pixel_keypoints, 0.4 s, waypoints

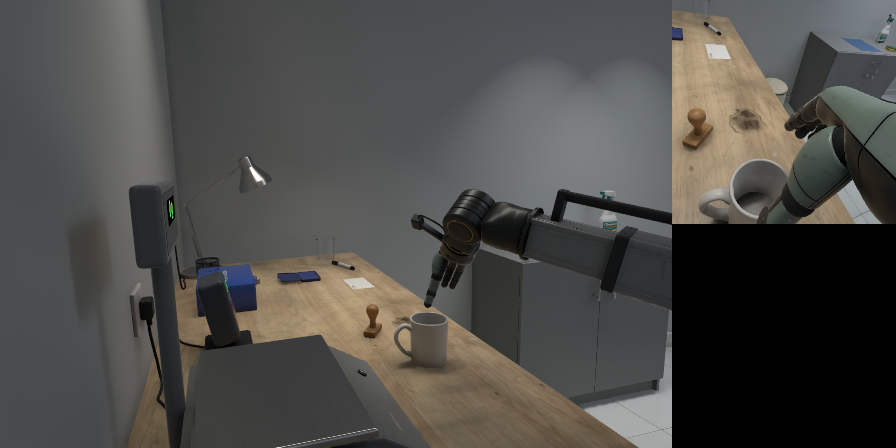R 204 137 923, -25 90 37, 40 -25 88, 96, tips 15 -12 123, 21 106 124, 4 106 125, -13 107 122. Camera 449, -3 -99 -16

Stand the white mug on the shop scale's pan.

R614562526
